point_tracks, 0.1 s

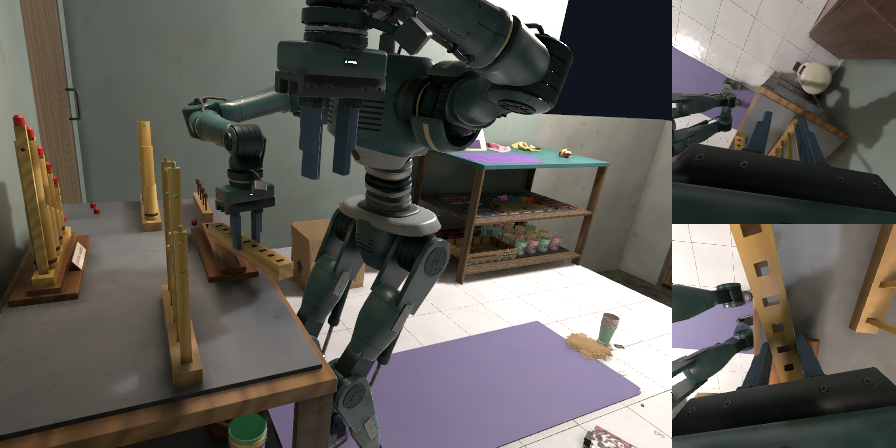R -187 36 901, -5 95 32, -74 18 -65, 34. L -10 -64 471, -8 94 34, -74 17 -65, 34. Base. Camera 456, 8 -94 -33
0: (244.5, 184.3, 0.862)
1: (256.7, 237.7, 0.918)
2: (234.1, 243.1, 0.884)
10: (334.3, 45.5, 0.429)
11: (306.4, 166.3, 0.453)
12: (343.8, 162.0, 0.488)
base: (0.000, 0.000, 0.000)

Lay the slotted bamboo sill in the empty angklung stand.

0: (244.1, 183.9, 0.863)
1: (249.4, 239.0, 0.908)
2: (241.1, 241.0, 0.895)
10: (333.1, 44.7, 0.431)
11: (305.5, 165.3, 0.454)
12: (342.9, 161.1, 0.489)
base: (-0.002, -0.016, -0.095)
